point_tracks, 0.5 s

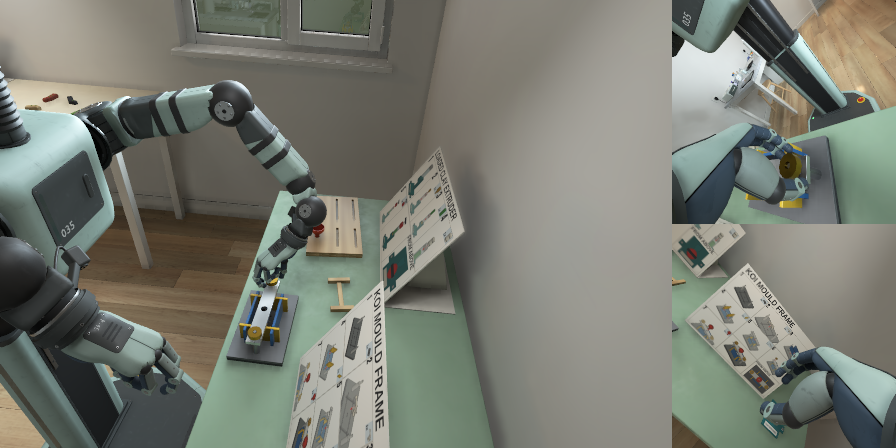R -230 190 498, -5 80 60, 99 10 -6, 34, tips 12 16 104, 20 63 105, 5 63 105, -8 34 55. L -155 132 987, -6 79 60, 85 -28 44, 35, tips 13 -16 104, 20 -63 105, 5 -63 106, -8 -34 56. Base. Camera 792, 6 -80 -60
0: (120.9, 312.7, 0.426)
1: (126.0, 375.0, 0.500)
2: (168.8, 380.4, 0.497)
3: (0.012, 0.016, 0.104)
4: (0.020, 0.063, 0.105)
5: (0.005, 0.063, 0.105)
6: (-0.008, 0.034, 0.055)
10: (269.1, 239.1, 0.914)
11: (281.4, 273.4, 0.999)
12: (260.5, 281.0, 0.975)
13: (0.013, -0.016, 0.104)
14: (0.020, -0.063, 0.105)
15: (0.005, -0.063, 0.106)
16: (-0.008, -0.034, 0.056)
base: (0.000, 0.000, 0.000)

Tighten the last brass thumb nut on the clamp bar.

0: (120.1, 312.8, 0.426)
1: (125.1, 375.2, 0.499)
2: (168.2, 380.6, 0.496)
4: (0.020, 0.062, 0.105)
6: (-0.008, 0.034, 0.056)
10: (268.8, 238.9, 0.914)
11: (271.6, 269.4, 1.008)
12: (269.9, 285.4, 0.964)
14: (0.019, -0.063, 0.106)
16: (-0.008, -0.035, 0.055)
